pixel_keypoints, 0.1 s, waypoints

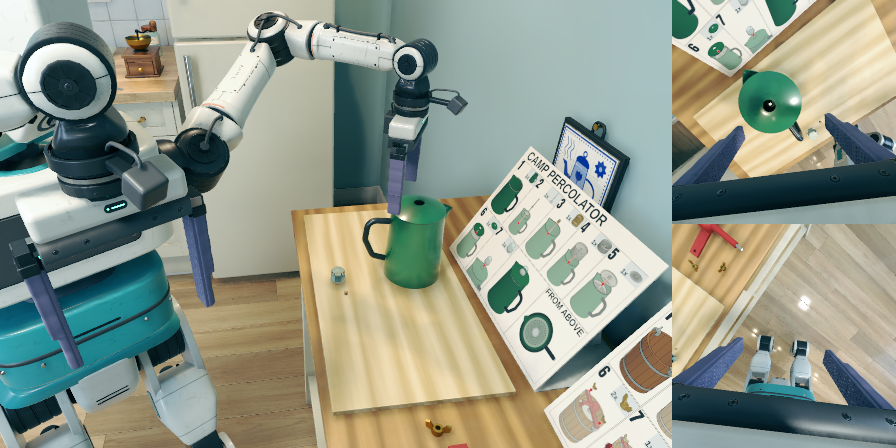R -201 100 514, -1 83 56, -78 34 -52, 128. L 134 -67 991, -1 83 56, -34 53 -78, 128. Camera 725, 1 -83 -56

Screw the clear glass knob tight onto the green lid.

R280500500372599499232692502 L539382496535495492535437500
